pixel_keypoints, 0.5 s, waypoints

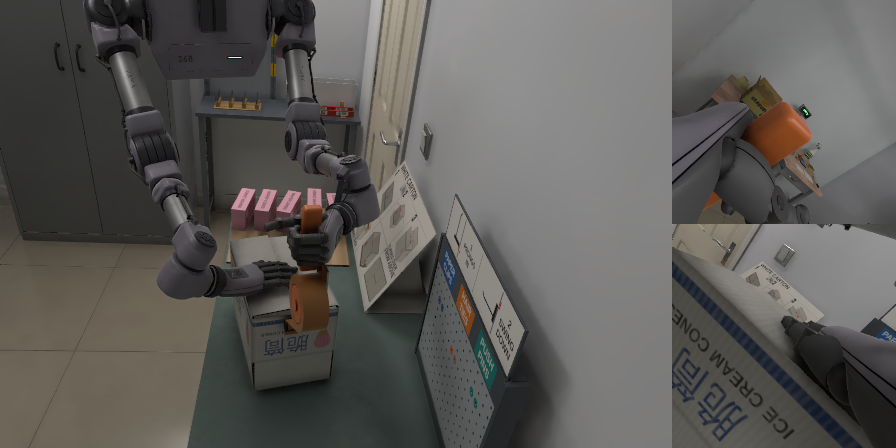R -179 171 1181, 24 69 68, 78 -55 29, 30, tips 56 104 74, 30 143 96, 5 154 101, -20 144 98, -45 124 82. L -103 25 913, -95 10 -30, -30 -55 78, 7, tips 14 -9 124, 20 -33 77, 5 -30 77, -10 -25 73, -25 -27 77. Base. Camera 1803, 8 -84 -53

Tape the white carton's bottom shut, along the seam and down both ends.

R402565506411622507424610504t498501500i499491510m500488512r501494506l501498504 L499479521434484519437493523t500499500i500499497m500500493r500499495l500502497 B500500500
